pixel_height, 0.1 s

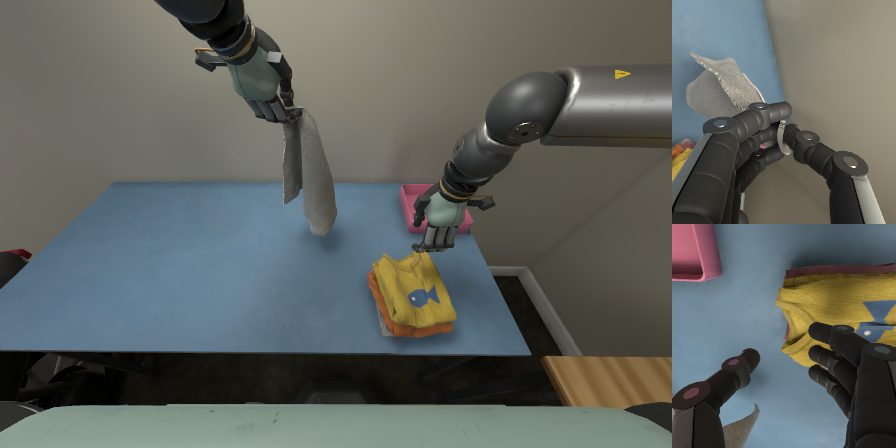R 204 413 332, -6 99 13, 9 13 -99, 45, tips 0 -32 145, 23 31 146, 0 31 146, -23 31 146. L -95 179 461, 21 77 61, 27 -64 72, 0, tips 0 6 143, 23 -3 144, 0 -12 147, -23 -5 145. Base. Head 0 49. Camera 602, 0 75 66, 100 0 0

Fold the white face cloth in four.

R419230188499500508502t500498500i500501500m500501500r500501500 L287106423500500500499t500490495i500499500m500511496r500501499 B500500500 E501500
